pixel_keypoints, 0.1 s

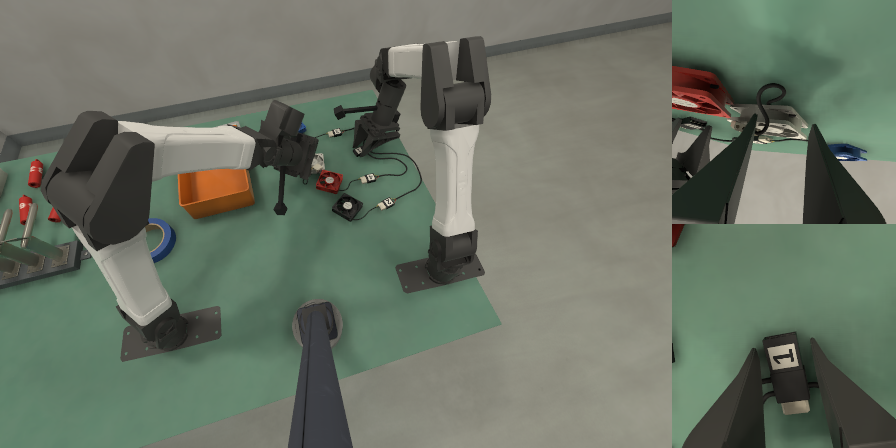R 67 -217 814, -21 60 77, -47 -75 46, 39. L -92 -140 755, 27 -18 95, -92 -34 20, 40. Camera 627, 0 -48 -88

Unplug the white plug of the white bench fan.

R534331500528398497516377502 L445421500456417499474425501
